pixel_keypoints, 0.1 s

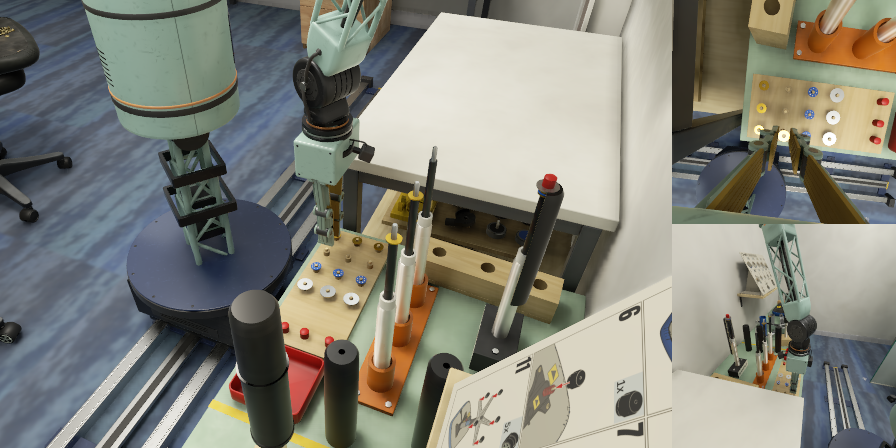R -14 13 1082, 0 76 65, -40 60 -70, 21. Base. Camera 799, 0 -76 -65

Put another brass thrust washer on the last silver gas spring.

R500414457503480459496495463 B500500500
